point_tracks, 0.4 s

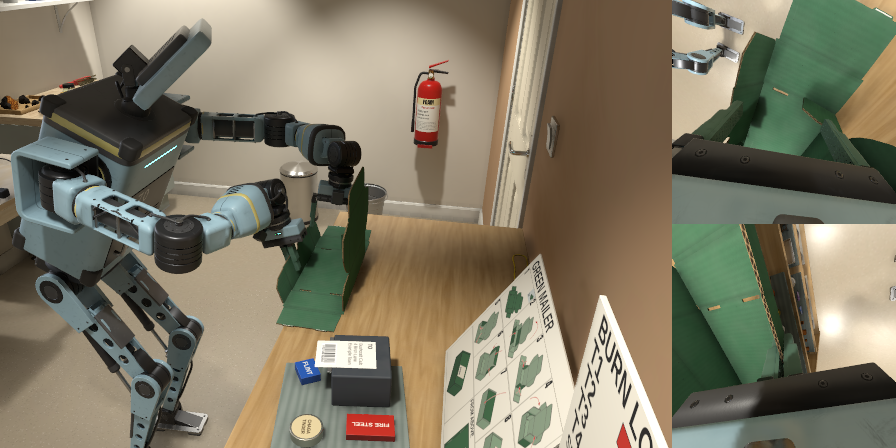R -108 110 1409, 30 89 33, -92 18 35, 3. L -7 4 1509, -14 92 36, 99 15 1, 109. Base. Camera 1605, 0 -89 -45
0: (278.9, 224.1, 1.369)
1: (298.0, 264.2, 1.405)
2: (290.3, 265.5, 1.413)
10: (338.6, 184.0, 1.465)
11: (355.0, 227.7, 1.509)
12: (309.8, 220.9, 1.508)
base: (0.000, 0.000, 0.000)

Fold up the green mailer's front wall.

0: (303.3, 223.0, 1.358)
1: (305.4, 264.7, 1.408)
2: (297.9, 263.1, 1.413)
10: (345.5, 188.5, 1.467)
11: (358.1, 232.4, 1.513)
12: (315.5, 223.8, 1.509)
